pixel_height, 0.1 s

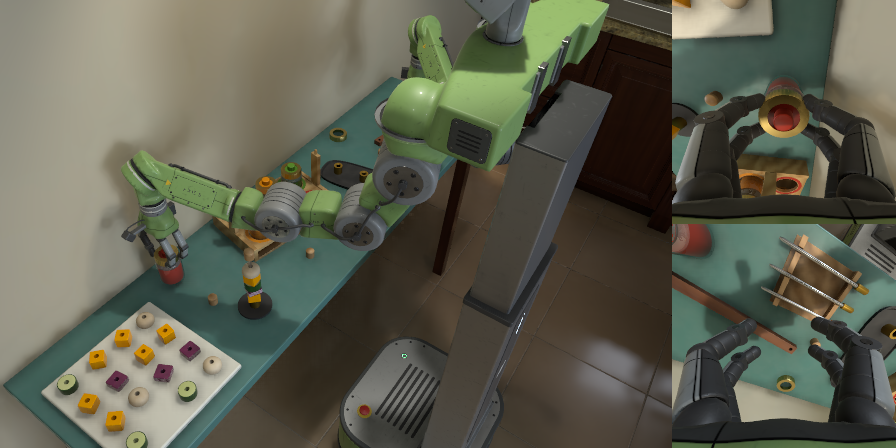R 272 991 1527, 1 100 0, -13 0 -99, 60, tips 18 -38 147, 18 38 147, -18 38 147, -18 -38 146. L -383 1033 934, 0 100 0, -78 0 62, 38, tips 19 27 145, 18 -28 145, -18 -28 145, -18 27 145. Base. Camera 1131, 2 70 71, 100 -3 0

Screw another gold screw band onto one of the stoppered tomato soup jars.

R414107139500500500501t500499500i500501500m500500500r500500500 L167252101500453500485t499468486i503546475m503545476r503455476 B500500500
